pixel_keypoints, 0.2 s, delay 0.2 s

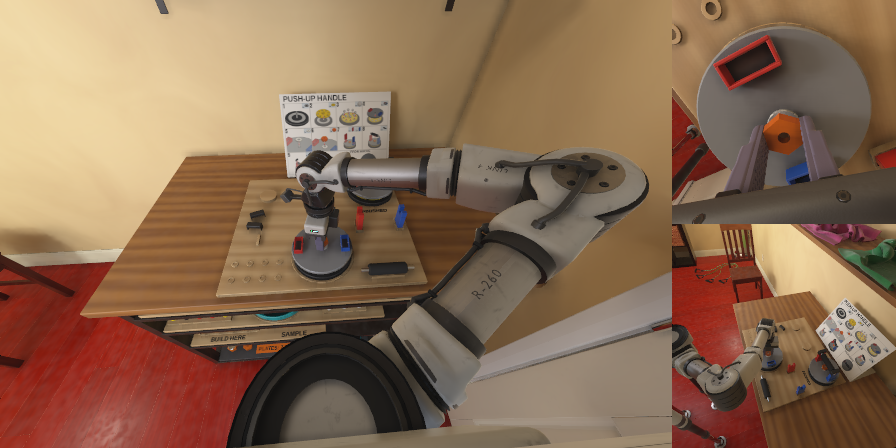R -38 45 609, 0 66 75, 16 -74 65, 30. Base. Head -4 49. Camera 570, 0 -66 -75

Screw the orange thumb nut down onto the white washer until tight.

R483475497482537489488509505 B500500500
